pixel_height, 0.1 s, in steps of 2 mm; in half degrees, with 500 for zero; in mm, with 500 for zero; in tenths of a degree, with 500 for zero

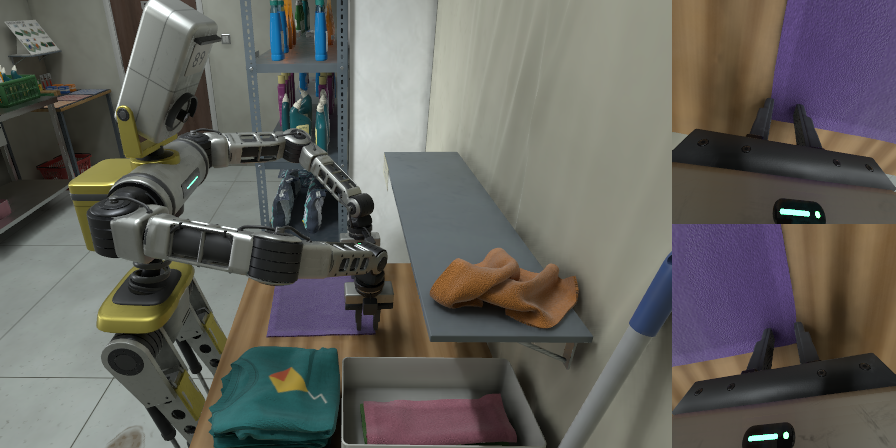R 70 712 872, 0 99 14, 100 0 3, 29. L 62 712 1100, 1 99 -10, -100 0 -3, 29. Base. Camera 1559, 0 45 89, 100 1 0

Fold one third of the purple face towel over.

R365324422500500500496 L358273422500500500496 B500500500
